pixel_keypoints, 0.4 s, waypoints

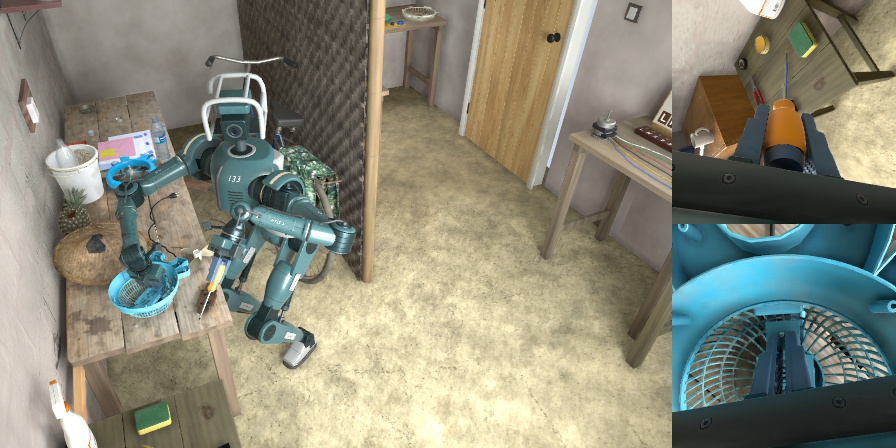R -634 213 1816, 7 55 83, 98 12 -16, 5. L -350 157 1487, -36 93 -5, 38 20 90, 30. Base. Camera 1349, -1 -79 -62

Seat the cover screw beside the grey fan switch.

R308564500316587501326589499 L394522500381580491377579509 B500500500
